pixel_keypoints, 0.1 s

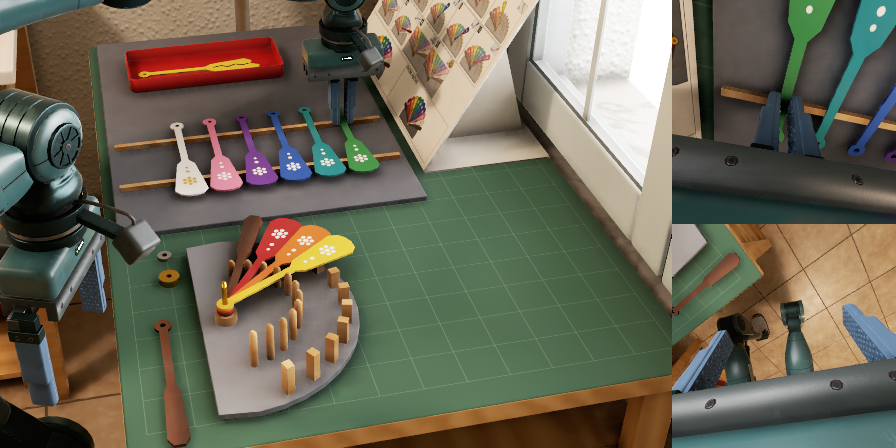R -231 103 911, 0 82 58, -15 57 -81, 110. L 9 -165 1584, -1 81 59, -97 13 -19, 9. Base. Camera 808, 0 -82 -58

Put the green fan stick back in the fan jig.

R213508500 L506228500498337501511335500 B500500500
